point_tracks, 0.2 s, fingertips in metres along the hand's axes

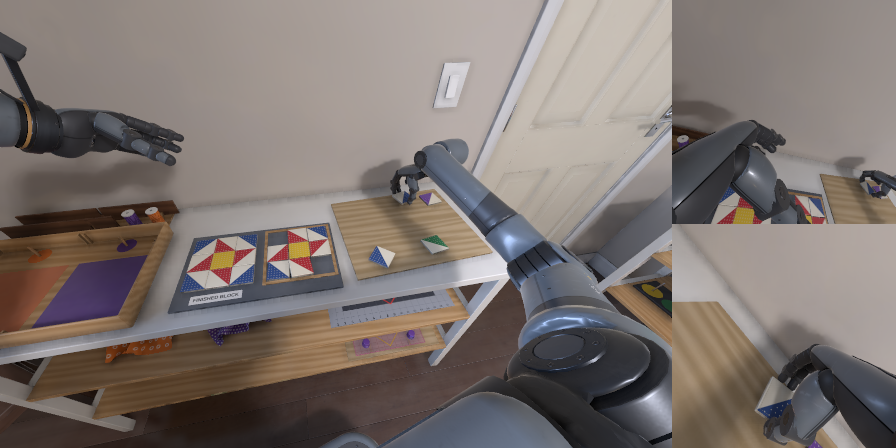R 227 -100 821, 0 72 69, -50 -60 63, 50, tips 17 12 124, 26 78 125, 6 78 125, -13 41 59. L -290 -130 424, 77 26 58, 42 48 -77, 96, tips 17 13 122, 29 -106 124, 6 -107 125, -18 -107 121. Camera 530, 0 -73 -68
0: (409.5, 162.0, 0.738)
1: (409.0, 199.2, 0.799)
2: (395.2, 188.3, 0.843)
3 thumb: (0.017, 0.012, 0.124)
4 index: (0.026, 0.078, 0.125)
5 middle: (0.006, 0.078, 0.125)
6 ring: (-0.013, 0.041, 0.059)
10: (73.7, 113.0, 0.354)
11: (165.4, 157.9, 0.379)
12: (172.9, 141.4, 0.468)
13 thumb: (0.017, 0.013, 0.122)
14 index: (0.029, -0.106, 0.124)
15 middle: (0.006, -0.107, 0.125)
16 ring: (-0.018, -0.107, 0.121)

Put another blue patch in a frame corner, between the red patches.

0: (407.4, 156.8, 0.697)
1: (404.3, 193.4, 0.772)
2: (393.7, 183.7, 0.803)
3 thumb: (0.017, 0.018, 0.123)
4 index: (0.026, 0.076, 0.125)
5 middle: (0.006, 0.074, 0.124)
10: (73.0, 112.9, 0.353)
11: (165.0, 157.9, 0.378)
12: (172.5, 141.3, 0.467)
